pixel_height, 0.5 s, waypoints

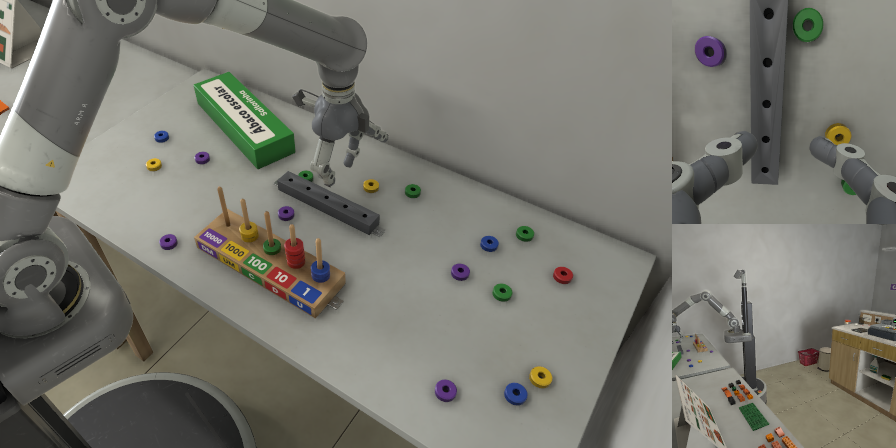R -8 773 879, -1 100 -1, 57 1 82, 46, tips 0 -36 176, 30 125 157, 0 34 178, -30 124 157. Base. Camera 880, -1 73 68, 100 2 0

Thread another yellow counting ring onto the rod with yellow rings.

R371170050501500499501t500501500i500500500m500500500r500500500
